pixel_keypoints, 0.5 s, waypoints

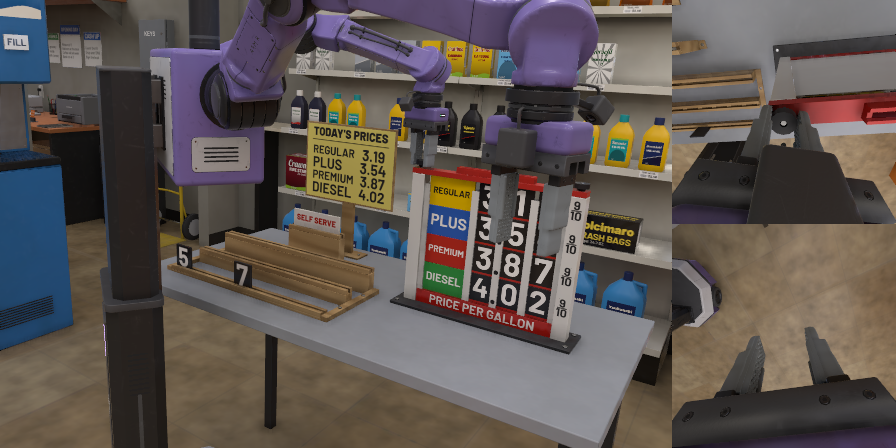R 199 13 629, -4 96 26, 65 22 -73, 47. L 201 -148 1386, -4 96 26, 64 23 -73, 29. Base. Camera 558, 4 -96 -26

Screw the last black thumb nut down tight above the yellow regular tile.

R700346500 L589326500582405501588402499 B500500500
